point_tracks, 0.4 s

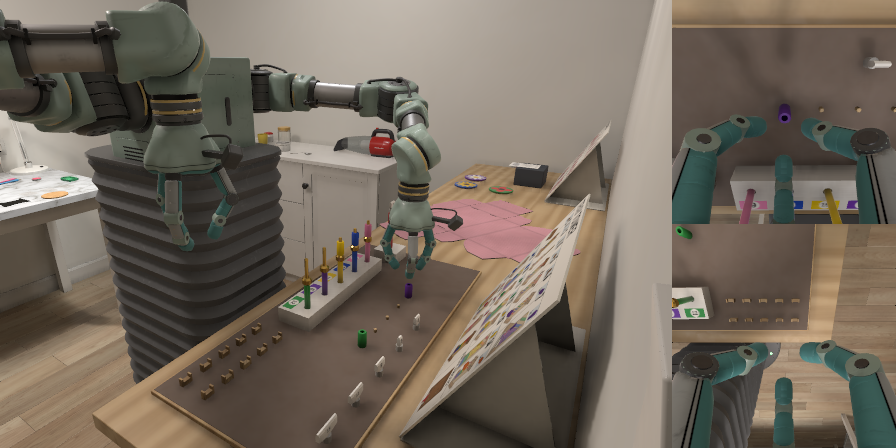R -196 12 582, 1 94 35, -89 16 -43, 35, tips 0 -26 146, 22 13 146, -23 13 146. L 151 88 882, 0 93 36, -5 36 -93, 39, tips 0 27 146, 24 -13 147, -24 -14 146. Base. Camera 1274, 0 -94 -35
0: (181.2, 144.7, 0.540)
1: (213.2, 228.6, 0.593)
2: (171.7, 235.6, 0.570)
3: (0.000, -0.026, 0.146)
4: (0.022, 0.013, 0.146)
5: (-0.023, 0.013, 0.146)
10: (410.9, 210.7, 0.839)
11: (408.8, 271.5, 0.855)
12: (405.7, 258.9, 0.910)
13: (0.000, 0.027, 0.146)
14: (0.024, -0.013, 0.147)
15: (-0.024, -0.014, 0.146)
base: (0.000, 0.000, 0.000)

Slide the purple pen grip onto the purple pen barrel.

0: (181.3, 144.6, 0.540)
1: (213.2, 228.5, 0.593)
2: (171.9, 235.4, 0.570)
3: (0.000, -0.025, 0.146)
5: (-0.022, 0.012, 0.147)
10: (411.9, 218.0, 0.845)
11: (410.1, 278.3, 0.860)
12: (407.0, 265.4, 0.915)
14: (0.025, -0.014, 0.147)
